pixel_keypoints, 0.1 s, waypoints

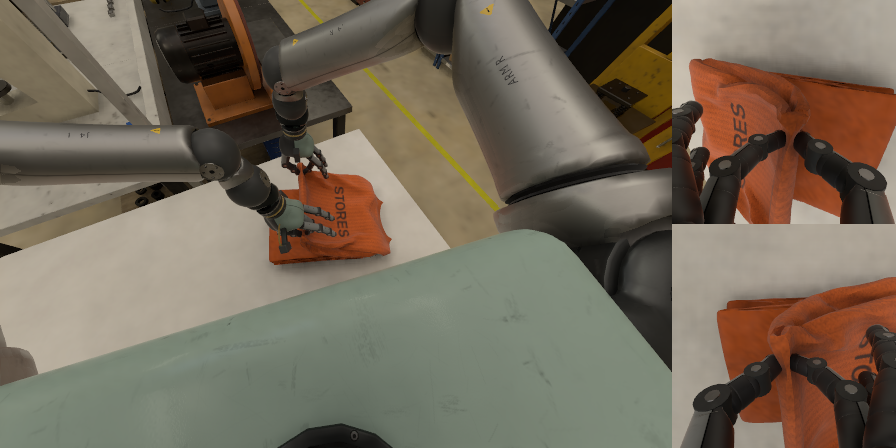R -110 -166 697, -4 44 90, 99 -8 9, 2, tips 0 -10 144, 23 78 145, 0 10 147, -23 77 145. L -85 21 605, 31 39 87, -94 23 24, 3, tips 0 17 143, 23 -77 145, 0 -4 146, -23 -77 145. Base. Camera 737, 0 -44 -90

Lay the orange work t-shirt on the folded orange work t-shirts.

R454385536455426530459426530t500519490i500500500m500471484r500501500 L437489543458516533463514536t500485494i500500500m500527483r500500500 B500500500
